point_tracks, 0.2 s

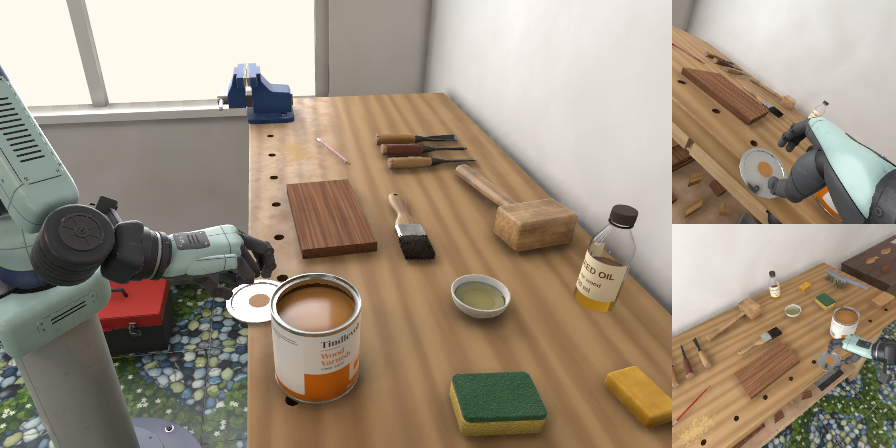R -132 80 733, 36 61 70, 83 -56 7, 46, tips 15 16 124, 24 77 126, 6 78 125, -10 40 66, -21 39 60. Camera 510, 1 -85 -53
0: (196.9, 227.7, 0.649)
1: (223.4, 291.8, 0.731)
2: (262.2, 265.5, 0.735)
3: (0.015, 0.016, 0.124)
4: (0.024, 0.077, 0.126)
5: (0.006, 0.078, 0.125)
6: (-0.010, 0.040, 0.066)
7: (-0.021, 0.039, 0.060)

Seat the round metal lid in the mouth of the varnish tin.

0: (169.5, 246.2, 0.639)
1: (214.8, 299.1, 0.728)
2: (247.0, 265.8, 0.728)
6: (-0.010, 0.040, 0.067)
